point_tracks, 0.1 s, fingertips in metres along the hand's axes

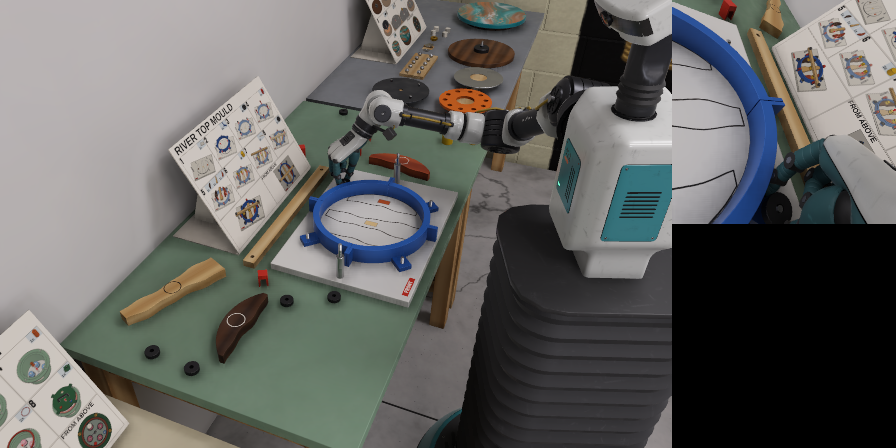R 23 -117 1647, 1 79 61, -92 24 -30, 4, tips -1 34 125, 30 60 126, 6 45 70, -10 42 62, -21 41 56. Base. Camera 970, -1 -79 -61
0: (343.6, 141.0, 1.573)
1: (347.7, 178.7, 1.650)
2: (339.6, 180.7, 1.643)
3 thumb: (-0.001, 0.034, 0.125)
4 index: (0.030, 0.060, 0.126)
5 middle: (0.006, 0.045, 0.070)
6 ring: (-0.010, 0.042, 0.062)
7 little: (-0.021, 0.041, 0.056)
base: (0.000, 0.000, 0.000)

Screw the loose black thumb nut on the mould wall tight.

0: (343.5, 141.0, 1.573)
1: (347.0, 178.8, 1.650)
2: (340.2, 180.5, 1.644)
3 thumb: (0.011, 0.041, 0.124)
4 index: (0.024, 0.050, 0.123)
5 middle: (0.006, 0.045, 0.069)
